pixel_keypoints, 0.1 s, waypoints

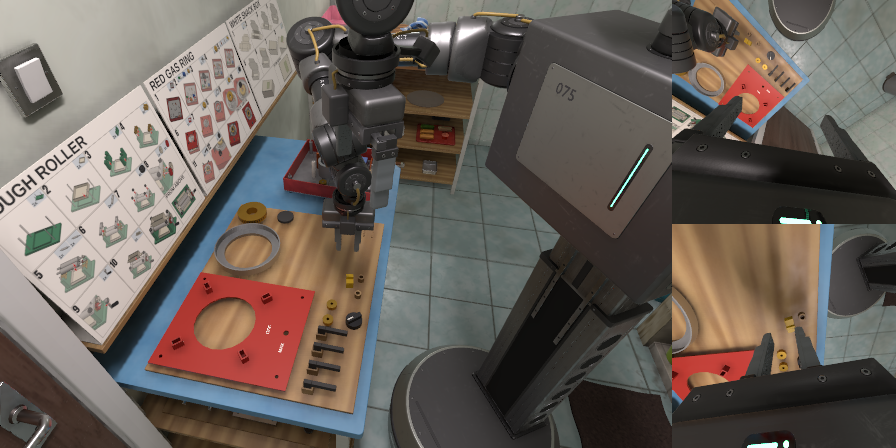R 28 49 907, 0 72 69, 100 6 -6, 30. L 31 -69 500, 0 73 69, 33 65 -69, 110. Base. Camera 779, 0 -73 -69

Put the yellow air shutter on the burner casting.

R514498503502553501523553504 L528281501 B500500501
